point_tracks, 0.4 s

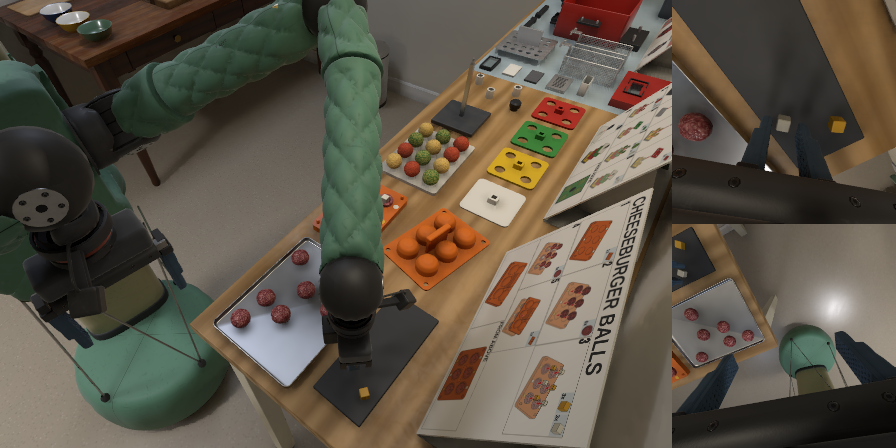R -248 100 512, 4 66 75, -76 51 -41, 110. L 28 221 714, 4 66 75, 8 75 -66, 27. Base. Camera 1579, -4 -66 -75
0: (83.6, 243.7, 0.422)
1: (180.0, 275.4, 0.538)
2: (77.4, 338.2, 0.485)
10: (351.0, 318.5, 0.624)
11: (353.2, 366.7, 0.698)
12: (350.4, 340.2, 0.729)
base: (0.000, 0.000, 0.000)

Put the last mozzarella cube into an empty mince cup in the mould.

0: (83.5, 243.8, 0.422)
1: (179.9, 275.4, 0.538)
2: (77.3, 338.2, 0.485)
10: (350.8, 320.6, 0.629)
11: (353.1, 368.2, 0.703)
12: (350.3, 341.8, 0.735)
